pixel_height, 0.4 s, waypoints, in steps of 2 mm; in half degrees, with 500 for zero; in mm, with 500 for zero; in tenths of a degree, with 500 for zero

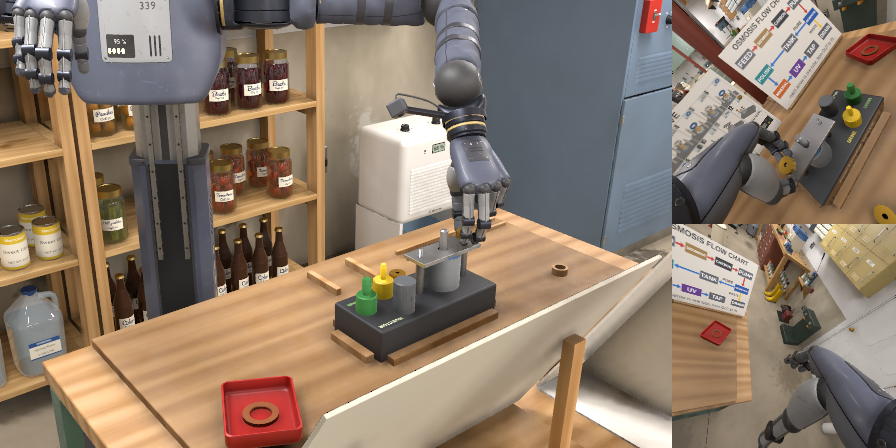R -340 221 991, 0 100 0, 4 0 -100, 96, tips 15 -12 123, 21 106 124, 4 106 125, -13 107 122, -28 104 102. L 194 467 1056, 0 100 1, -22 -1 97, 26, tips 15 -26 124, 24 -67 126, 6 -67 126, -10 -41 56, -22 -41 51. Base. Camera 1445, 0 40 92, 100 0 0

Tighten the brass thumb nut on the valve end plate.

R070074612t500500500 L464229489500421500501t500499500i500499500m500499500r500501502l500501501
